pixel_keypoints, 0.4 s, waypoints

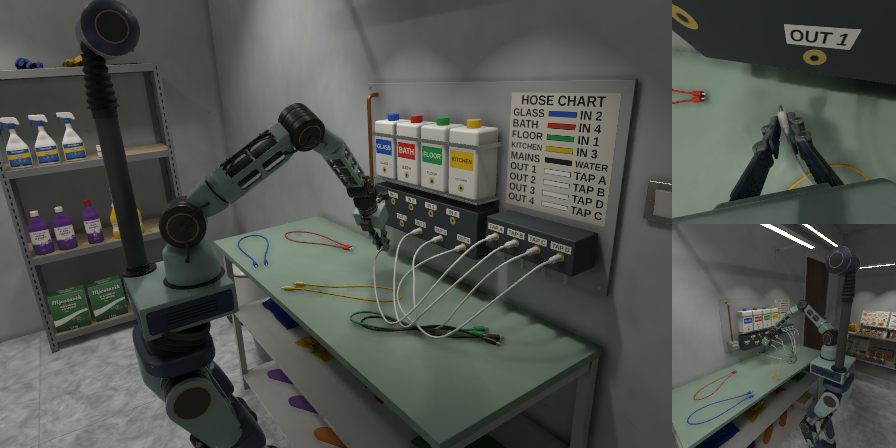R 161 72 1607, 32 66 68, 85 12 -52, 15. Base. Camera 700, -6 -95 -32

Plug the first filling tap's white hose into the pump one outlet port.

R535467493546503486551506486 B500500500
